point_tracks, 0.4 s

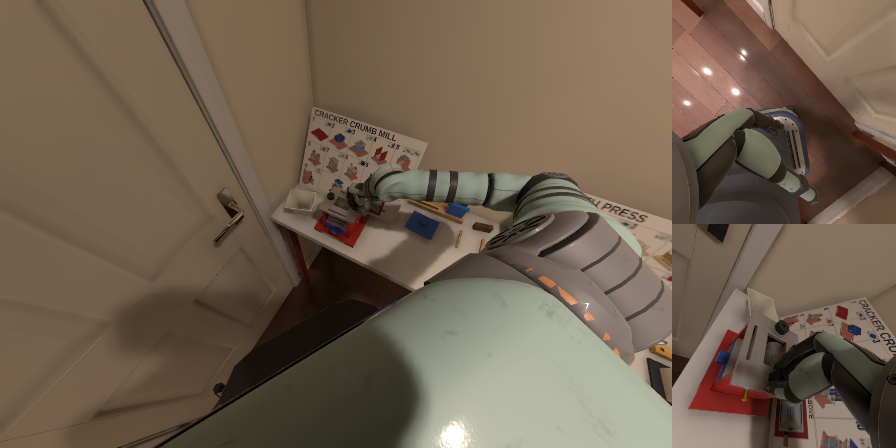R 61 -57 711, 1 55 83, -59 -67 45, 16, tips 13 24 104, 18 52 106, 3 54 105. L -261 526 784, 34 -39 85, 25 -84 -49, 81, tips 13 10 103, 18 -89 104, 3 -90 105. Base. Head -29 57. Camera 1562, 0 -54 -84
0: (357.0, 177.8, 0.611)
1: (357.8, 208.8, 0.703)
2: (350.6, 201.6, 0.719)
3: (0.013, 0.024, 0.104)
4: (0.018, 0.052, 0.106)
5: (0.003, 0.054, 0.105)
10: (235.7, 411.5, 0.681)
11: (261.7, 365.7, 0.760)
12: (259.0, 380.5, 0.808)
13: (0.013, 0.010, 0.103)
14: (0.018, -0.089, 0.104)
15: (0.003, -0.090, 0.105)
base: (0.000, 0.000, 0.000)
head: (-0.499, 0.999)

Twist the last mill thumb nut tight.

0: (357.4, 178.0, 0.612)
1: (353.9, 207.7, 0.706)
2: (354.4, 202.3, 0.718)
3: (0.016, 0.039, 0.100)
4: (0.017, 0.040, 0.101)
5: (0.004, 0.048, 0.102)
10: (235.6, 411.4, 0.681)
11: (261.6, 365.7, 0.760)
12: (259.0, 380.4, 0.808)
